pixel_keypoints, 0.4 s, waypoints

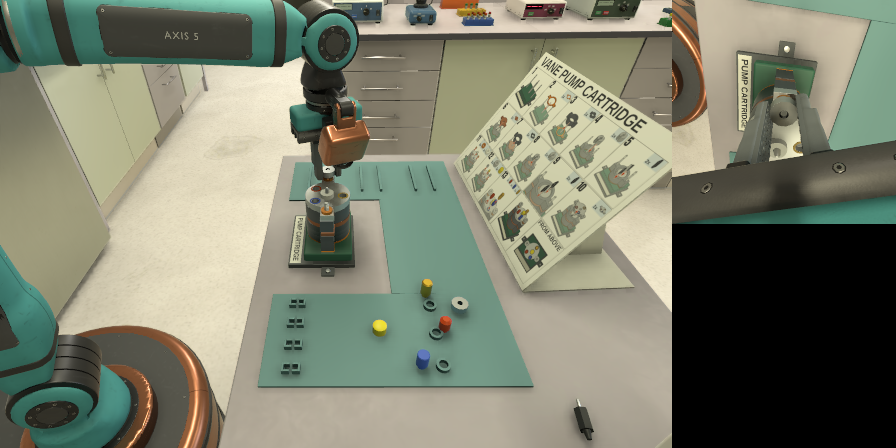R -15 -97 715, 2 78 63, 94 -23 26, 24. Camera 496, -1 -78 -63

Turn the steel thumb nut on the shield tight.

R489322501483414521498423479
